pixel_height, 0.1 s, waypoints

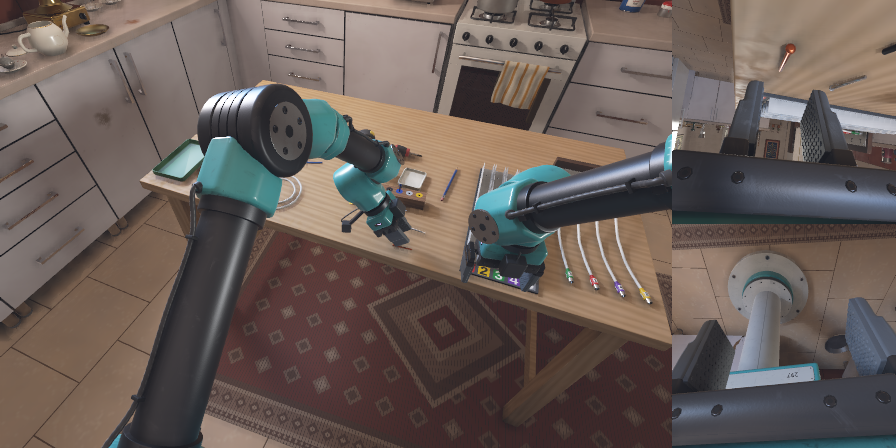R 290 538 386, 0 100 0, 98 0 -18, 94. L 161 654 594, 62 77 -16, 25 1 97, 34. Camera 702, 0 72 69, 100 0 0

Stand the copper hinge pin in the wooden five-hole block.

R494274164500500500500 L400237035500500501482
